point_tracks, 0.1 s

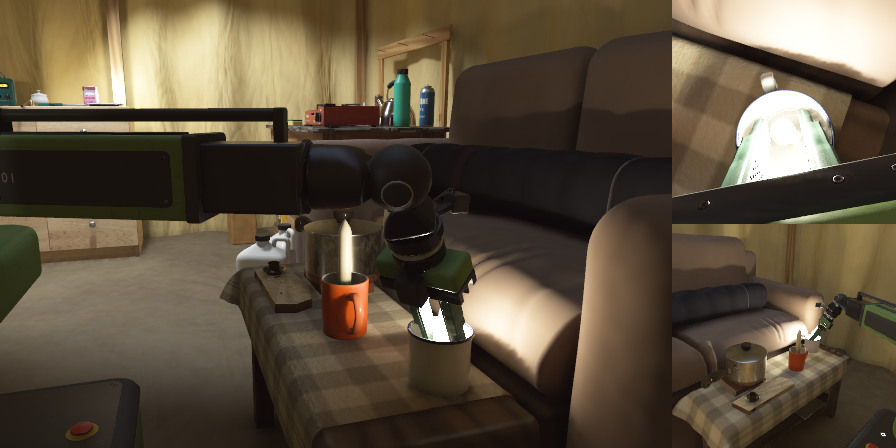R 146 151 704, 30 79 54, 77 13 -62, 32. Camera 359, 0 -98 -20
0: (423.4, 269.1, 0.639)
1: (425.3, 329.4, 0.720)
2: (459.9, 339.5, 0.687)

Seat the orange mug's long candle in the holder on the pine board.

0: (423.6, 264.6, 0.638)
1: (425.5, 325.5, 0.719)
2: (460.1, 335.5, 0.686)
